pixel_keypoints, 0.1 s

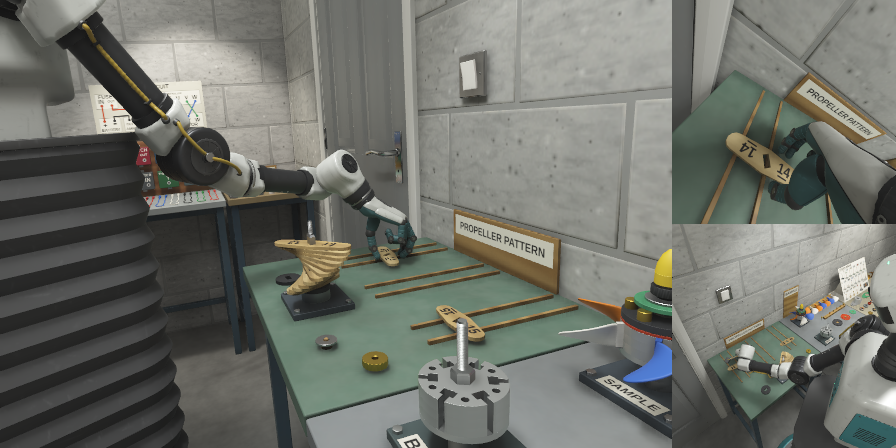R 121 65 1007, 7 97 23, 99 -10 10, 41, tips 15 19 124, 23 75 125, 6 75 125, -10 40 66, -21 40 59. Base. Camera 322, -7 -97 -22

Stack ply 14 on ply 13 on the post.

R550467501538547501567543501t500500500i500499500m500500500r500500500l500500500 B500500500
